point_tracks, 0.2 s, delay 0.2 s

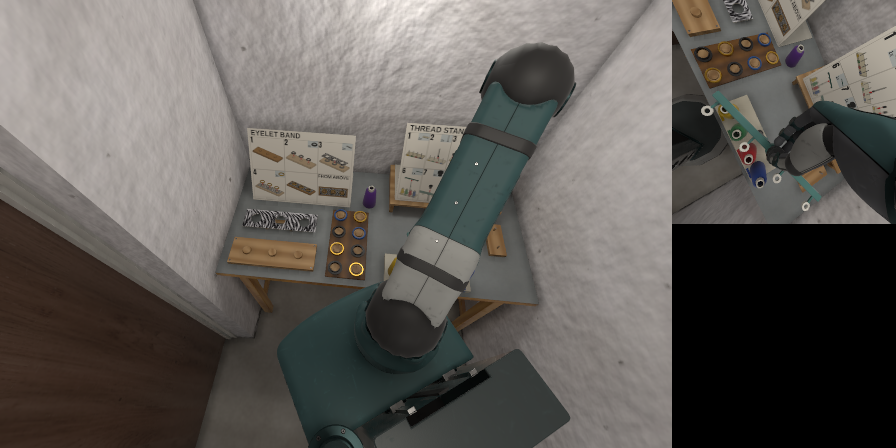R 336 -16 902, 18 90 39, -25 -34 91, 11, tips 15 35 124, 22 61 125, 4 61 125. Base. Camera 1073, 0 -52 -86
0: (446.1, 179.0, 0.855)
1: (450.9, 219.3, 0.888)
2: (444.8, 216.0, 0.916)
3: (0.015, 0.035, 0.124)
4: (0.022, 0.061, 0.125)
5: (0.004, 0.061, 0.125)
base: (0.000, 0.000, 0.000)

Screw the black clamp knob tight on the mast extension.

0: (473.4, 183.2, 0.850)
1: (450.0, 219.3, 0.893)
2: (451.0, 217.8, 0.910)
3: (0.016, 0.039, 0.123)
4: (0.021, 0.057, 0.124)
5: (0.004, 0.059, 0.124)
